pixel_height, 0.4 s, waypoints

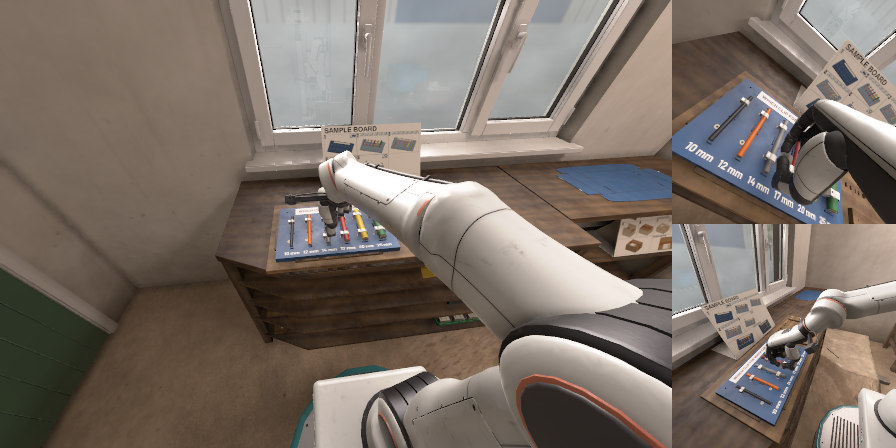R -21 489 523, 1 100 -1, -12 1 99, 0, tips 25 51 154, 26 80 157, 9 64 89, -15 61 79, -32 59 72. Base. Head -7 42. Camera 578, 0 67 74, 100 0 0

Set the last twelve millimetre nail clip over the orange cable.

R306231071500500501500t501506498i501494497m500500500r500500500l501500500 B500500500 E500500
